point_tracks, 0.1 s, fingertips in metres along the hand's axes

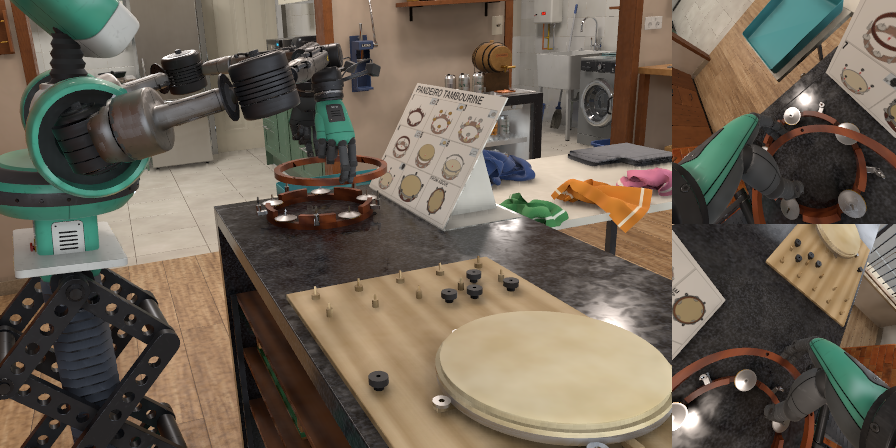R 9 -124 1376, -6 76 65, 28 63 -72, 75, tips 15 2 125, 24 92 125, 7 92 125, -10 40 67, -22 39 60. L -41 -173 1549, 17 98 -9, 23 -13 -96, 75, tips 15 -2 124, 23 -92 125, 6 -91 125, -10 -40 66, -22 -39 60. Base. Camera 444, -6 -95 -30
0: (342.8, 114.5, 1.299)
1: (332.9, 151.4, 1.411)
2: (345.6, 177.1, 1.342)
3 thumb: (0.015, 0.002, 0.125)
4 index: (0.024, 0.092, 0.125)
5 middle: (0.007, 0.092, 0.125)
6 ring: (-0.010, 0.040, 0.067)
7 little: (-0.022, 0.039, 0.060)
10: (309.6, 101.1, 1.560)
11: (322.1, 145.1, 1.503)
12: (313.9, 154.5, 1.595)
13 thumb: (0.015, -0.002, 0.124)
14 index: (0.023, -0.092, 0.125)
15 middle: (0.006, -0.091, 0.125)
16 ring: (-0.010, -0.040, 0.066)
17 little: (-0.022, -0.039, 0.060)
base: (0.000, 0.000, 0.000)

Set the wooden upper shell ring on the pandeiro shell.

0: (342.6, 114.7, 1.299)
1: (333.3, 152.9, 1.407)
2: (344.1, 174.9, 1.350)
3 thumb: (0.015, 0.001, 0.125)
4 index: (0.022, 0.080, 0.125)
5 middle: (0.007, 0.086, 0.125)
7 little: (-0.021, 0.039, 0.060)
10: (310.2, 101.4, 1.554)
11: (321.9, 146.2, 1.503)
12: (315.2, 154.5, 1.580)
14 index: (0.023, -0.080, 0.126)
15 middle: (0.006, -0.086, 0.125)
17 little: (-0.021, -0.039, 0.060)
base: (-0.002, 0.021, 0.013)
